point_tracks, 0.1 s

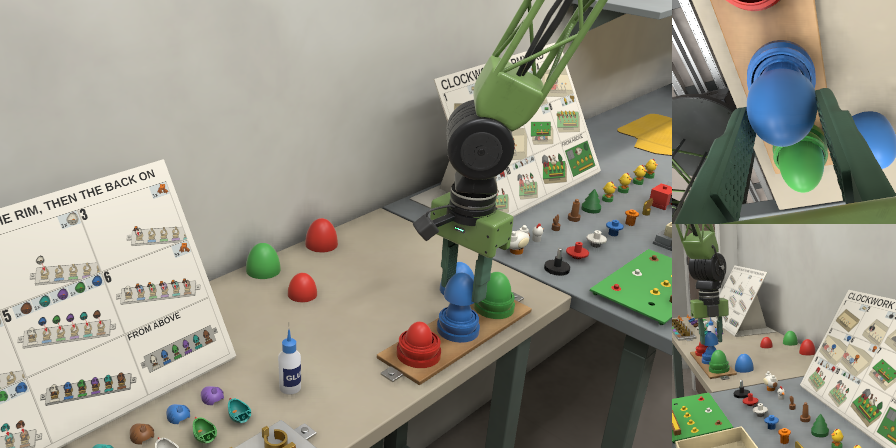R 189 100 1154, -1 88 47, -70 -34 63, 46. Base. Camera 699, 1 -88 -47
0: (469.7, 218.5, 1.099)
1: (480.1, 299.1, 1.134)
2: (444.7, 281.6, 1.175)
base: (0.000, 0.000, 0.000)

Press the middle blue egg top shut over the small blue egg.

0: (468.8, 229.8, 1.107)
1: (476.4, 308.2, 1.145)
2: (446.2, 292.8, 1.181)
